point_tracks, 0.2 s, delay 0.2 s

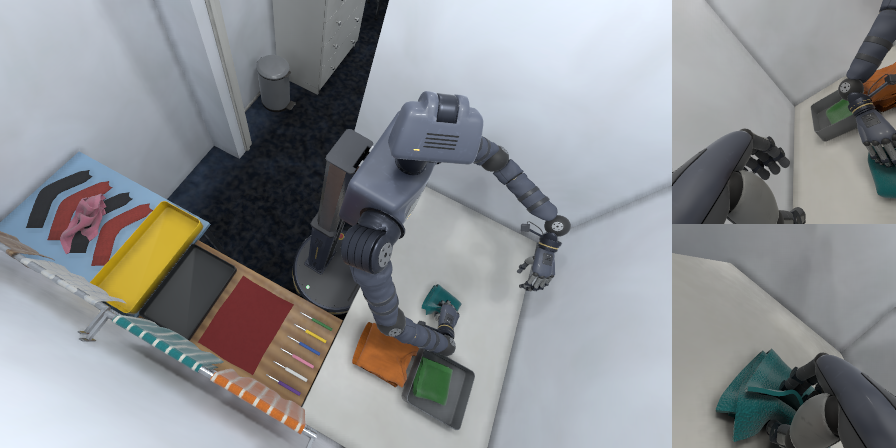R 448 370 1302, 4 11 99, 50 -86 8, 20, tips 15 28 124, 21 62 125, 4 64 125, -13 59 122, -27 60 109. L 684 199 1102, -18 60 78, 17 -76 63, 48, tips 15 -16 124, 21 -79 125, 4 -78 125, -13 -79 121, -28 -81 109. Base. Camera 2085, 12 -37 -92
0: (447.0, 313.3, 1.183)
1: (435.7, 312.2, 1.301)
2: (440.1, 304.0, 1.304)
3: (0.015, 0.028, 0.124)
4: (0.021, 0.062, 0.125)
5: (0.004, 0.064, 0.125)
6: (-0.013, 0.059, 0.122)
7: (-0.027, 0.060, 0.109)
10: (544.4, 260.7, 1.009)
11: (519.0, 269.3, 1.123)
12: (523.0, 285.4, 1.080)
13: (0.015, -0.016, 0.124)
14: (0.021, -0.079, 0.125)
15: (0.004, -0.078, 0.125)
16: (-0.013, -0.079, 0.121)
17: (-0.028, -0.081, 0.109)
base: (0.000, 0.000, 0.000)

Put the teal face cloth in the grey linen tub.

0: (445.8, 315.2, 1.185)
1: (436.9, 309.4, 1.305)
2: (439.2, 305.5, 1.304)
3: (0.021, 0.072, 0.101)
4: (0.020, 0.037, 0.115)
5: (0.005, 0.048, 0.120)
6: (-0.013, 0.056, 0.122)
7: (-0.027, 0.058, 0.109)
10: (544.5, 260.7, 1.009)
11: (519.0, 269.3, 1.123)
12: (523.0, 285.5, 1.080)
15: (0.004, -0.079, 0.126)
17: (-0.027, -0.081, 0.109)
base: (0.000, 0.000, 0.001)
